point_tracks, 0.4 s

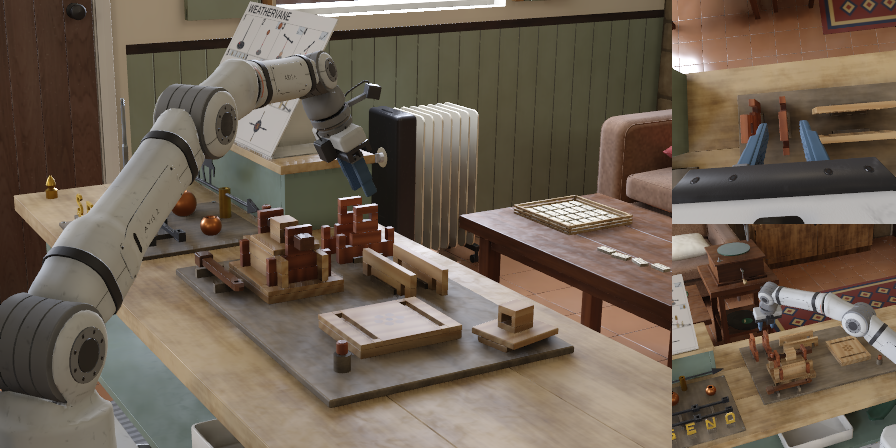R 46 -68 1966, 39 81 44, 46 25 -85, 40. Camera 646, 0 -96 -29
0: (334.9, 126.4, 1.912)
1: (353.2, 180.6, 1.991)
2: (369.6, 188.1, 1.940)

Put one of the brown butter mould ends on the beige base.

0: (336.8, 145.3, 1.925)
1: (355.5, 198.5, 2.004)
2: (371.3, 206.5, 1.952)
